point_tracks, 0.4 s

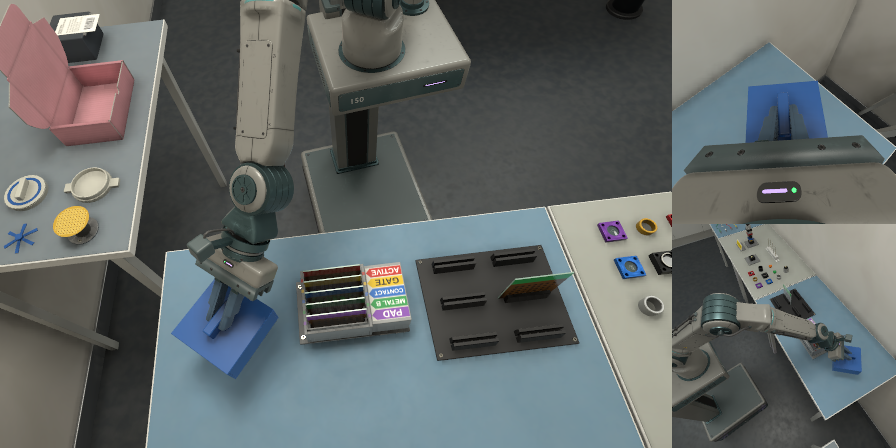R -182 146 640, -35 88 32, -84 -45 30, 15. Camera 777, -5 -48 -88
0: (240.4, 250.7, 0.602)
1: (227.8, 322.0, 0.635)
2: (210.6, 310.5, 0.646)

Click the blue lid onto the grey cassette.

0: (311.2, 236.1, 0.563)
1: (271.0, 295.7, 0.611)
2: (264.6, 285.1, 0.620)
